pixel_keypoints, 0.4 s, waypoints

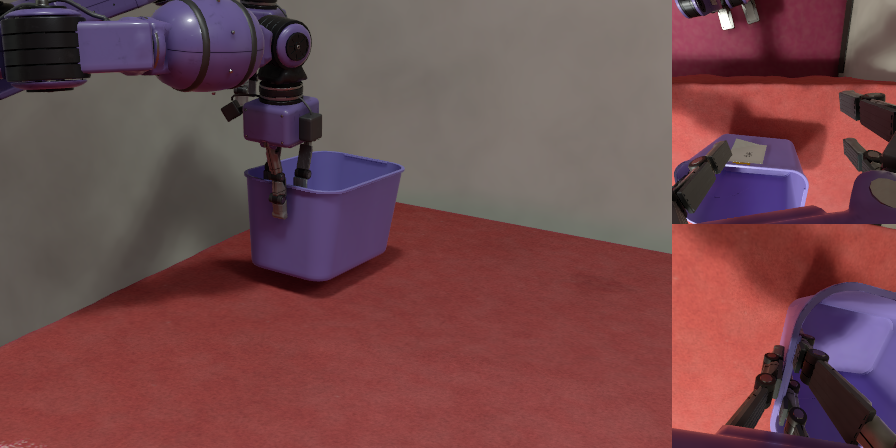R -81 -28 1432, -1 92 38, 51 -32 80, 3. L -145 -210 1656, -8 96 28, 20 -26 94, 128. Camera 1331, 8 -96 -28

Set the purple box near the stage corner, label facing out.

R445381520443495521448489519 L420216500
